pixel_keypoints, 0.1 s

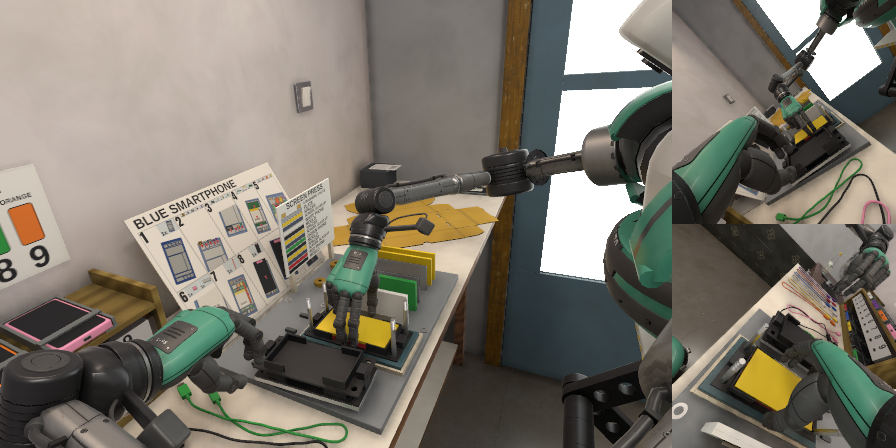R 45 178 712, 6 93 37, -49 35 -80, 77, tips 15 1 124, 24 93 125, 6 93 126, -10 40 66, -21 40 59. L -111 175 488, 31 61 73, -39 78 -49, 17, tips 15 -31 124, 24 -63 125, 6 -63 125, -10 -40 66, -21 -39 60. Base. Camera 494, -9 -92 -38

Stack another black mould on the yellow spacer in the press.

R519526476535596486507644467t500492500i500507500m500507500r500500500l500499501 L353650500401736498418687502t500500500i500499500m500500500r500500500l500500500 B500500500
